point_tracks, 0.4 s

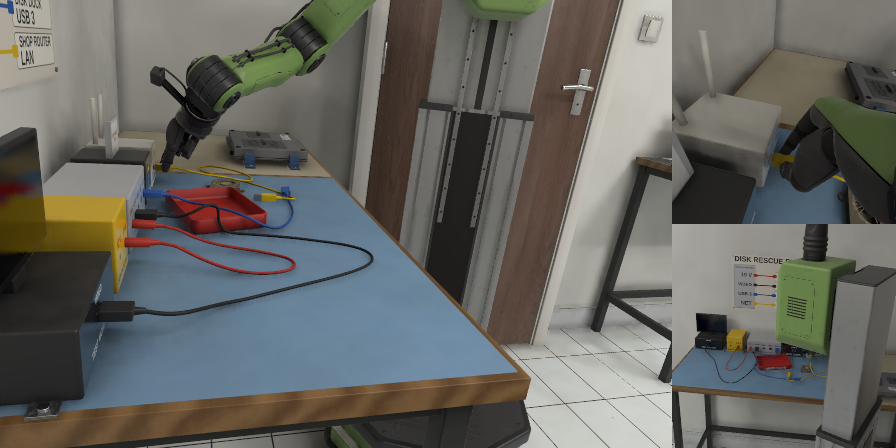R -324 -112 922, -53 81 24, -16 -38 91, 0, tips 8 44 120, 15 65 125, 7 45 63, -10 43 56. Base. Camera 268, 10 -94 -33
0: (191.1, 107.5, 0.893)
1: (161.1, 164.7, 0.913)
2: (162.8, 161.9, 0.931)
3: (0.008, 0.044, 0.120)
4: (0.015, 0.065, 0.125)
5: (0.007, 0.045, 0.063)
6: (-0.010, 0.043, 0.056)
base: (0.000, 0.000, 0.000)

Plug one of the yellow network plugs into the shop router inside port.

0: (187.3, 107.4, 0.892)
1: (157.0, 164.7, 0.911)
2: (158.7, 161.8, 0.930)
3: (0.021, 0.078, 0.098)
4: (0.026, 0.016, 0.096)
5: (0.007, 0.045, 0.064)
6: (-0.010, 0.044, 0.056)
